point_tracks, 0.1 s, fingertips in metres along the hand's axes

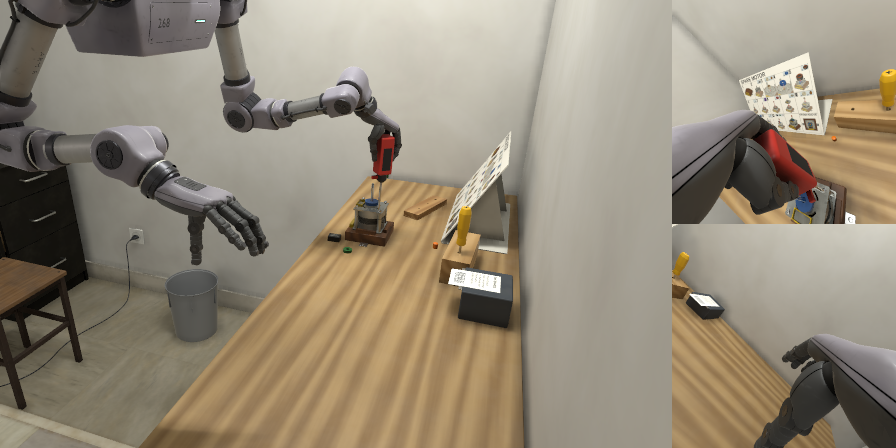R -173 43 794, 28 93 22, 94 -21 -28, 96, tips 15 -12 123, 26 105 124, 5 106 125, -16 106 122, -40 102 103. L 135 -189 1386, -4 92 38, -89 14 -43, 35, tips 12 -20 124, 22 -69 125, 5 -70 125, -12 -43 56, -28 -40 51. Base. Camera 658, 3 -91 -41
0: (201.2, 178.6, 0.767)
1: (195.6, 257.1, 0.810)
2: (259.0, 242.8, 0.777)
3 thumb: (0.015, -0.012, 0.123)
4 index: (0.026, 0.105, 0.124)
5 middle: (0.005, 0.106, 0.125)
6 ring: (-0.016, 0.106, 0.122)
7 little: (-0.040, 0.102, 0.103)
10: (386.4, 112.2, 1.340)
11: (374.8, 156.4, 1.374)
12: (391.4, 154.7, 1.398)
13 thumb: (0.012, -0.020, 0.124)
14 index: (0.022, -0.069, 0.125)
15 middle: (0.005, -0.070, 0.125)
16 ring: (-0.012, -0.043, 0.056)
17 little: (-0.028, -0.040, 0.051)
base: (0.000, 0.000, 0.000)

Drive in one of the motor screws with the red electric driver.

0: (201.3, 178.7, 0.767)
1: (195.6, 257.2, 0.810)
2: (259.0, 242.9, 0.778)
10: (387.3, 106.1, 1.346)
11: (377.7, 149.9, 1.383)
12: (389.8, 148.9, 1.400)
13 thumb: (0.023, -0.080, 0.088)
14 index: (0.020, -0.038, 0.111)
15 middle: (0.005, -0.040, 0.110)
17 little: (-0.027, -0.040, 0.052)
